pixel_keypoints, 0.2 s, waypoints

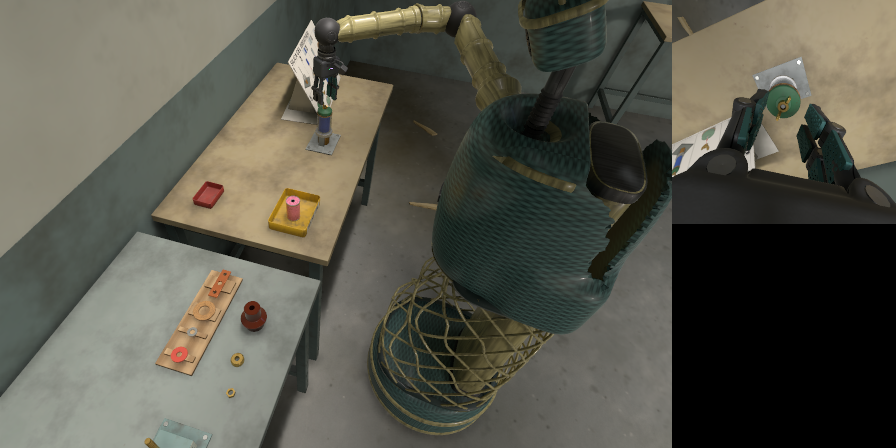R -41 -478 1502, -6 67 74, -78 43 -45, 50. Base. Camera 1014, 5 -67 -74

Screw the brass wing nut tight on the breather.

R489261500 B500500500
